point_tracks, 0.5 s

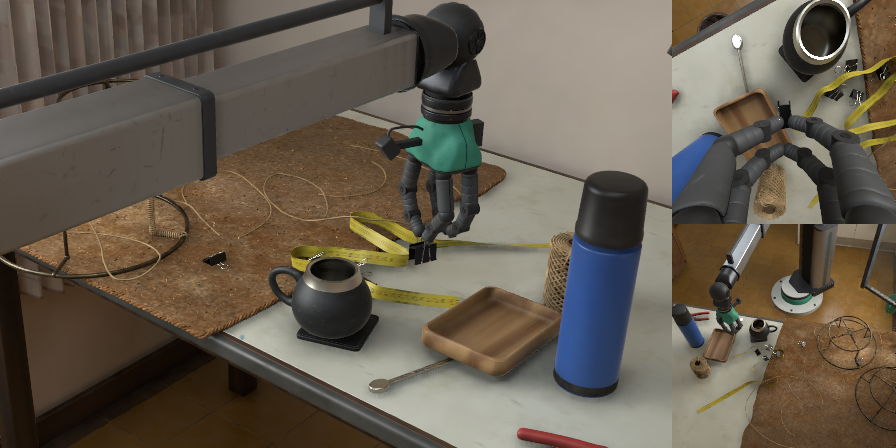R 126 5 1311, -2 89 45, -49 -40 77, 4, tips 18 -8 145, 18 13 145, -18 5 146, -18 -6 146. Camera 735, 3 -89 -45
0: (443.2, 137.3, 1.257)
1: (441.8, 231.2, 1.301)
2: (430.9, 223.3, 1.320)
3: (0.018, -0.008, 0.145)
4: (0.018, 0.013, 0.145)
5: (-0.018, 0.005, 0.146)
6: (-0.018, -0.006, 0.146)

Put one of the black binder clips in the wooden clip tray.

0: (506.9, 152.9, 1.219)
1: (502.7, 248.0, 1.266)
2: (491.0, 241.5, 1.281)
3: (0.018, 0.001, 0.140)
4: (0.018, -0.002, 0.139)
5: (-0.018, -0.014, 0.136)
6: (-0.018, 0.012, 0.137)
